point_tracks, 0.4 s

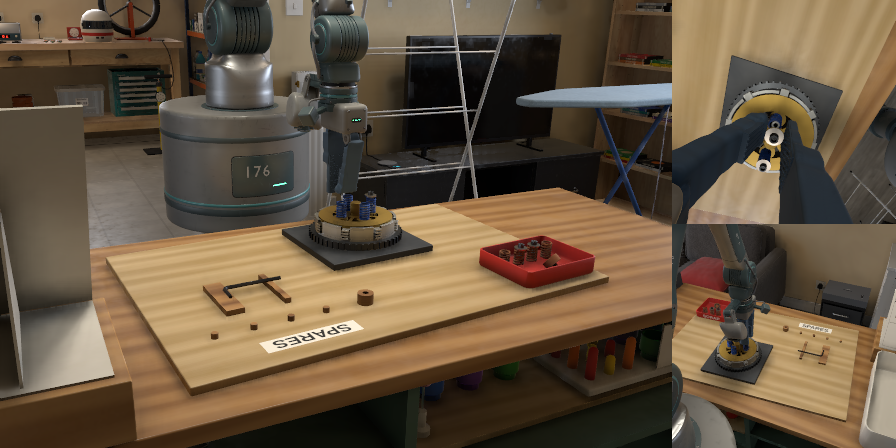R 2 -67 1173, -1 95 31, -50 -28 82, 20. Base. Camera 431, 1 -95 -32
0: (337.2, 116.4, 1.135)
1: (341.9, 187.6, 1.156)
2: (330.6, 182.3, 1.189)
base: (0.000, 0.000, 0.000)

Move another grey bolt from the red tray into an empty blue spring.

0: (337.5, 127.0, 1.141)
1: (341.8, 197.5, 1.163)
2: (331.3, 192.4, 1.194)
